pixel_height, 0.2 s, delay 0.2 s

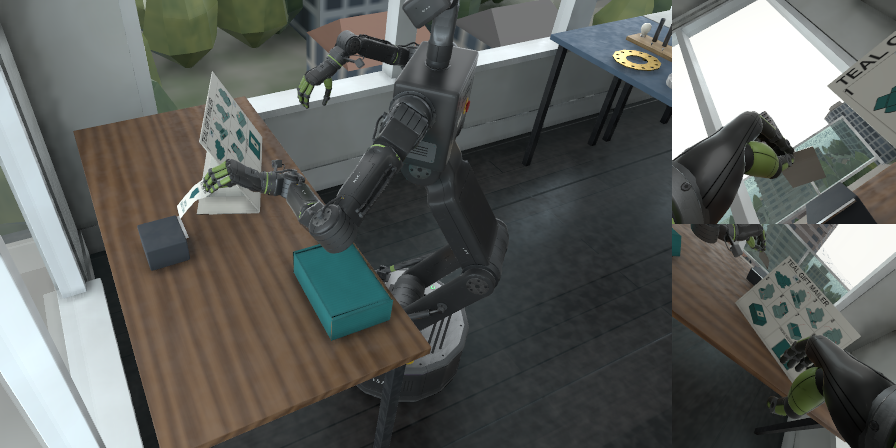R -36 946 1671, -13 99 -8, -84 -15 -52, 55, tips 15 12 124, 21 82 126, 4 82 125, -12 82 121, -28 84 109. L -308 924 1189, -90 40 -16, 40 91 5, 0, tips 16 -40 124, 21 -51 126, 4 -52 125, -12 -48 121, -28 -49 110. Base. Camera 1134, 2 66 75, 100 -3 0

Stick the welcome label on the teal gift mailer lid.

R315102188500500500501t500500500i500499500m500499500r500501500l500501500 L208182210t501494498i499505499m500502499r500499500l500500500 B500500500
